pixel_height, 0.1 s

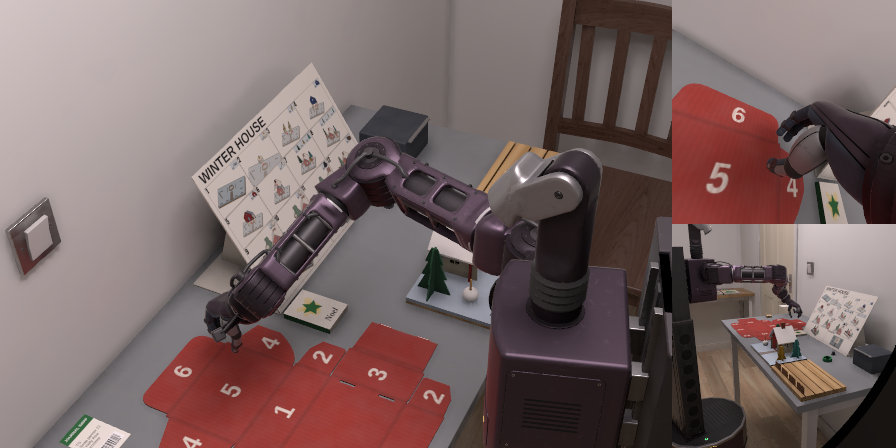R -241 1178 1156, -3 100 3, -64 -5 77, 32, tips 12 17 104, 20 62 105, 5 62 105, -8 34 55, -17 33 50. Base. Camera 1242, -3 63 78, 100 5 0

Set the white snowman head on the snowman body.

R221329060500520500499t500500500i500500500m500500500r500500500l500500500 B500500500
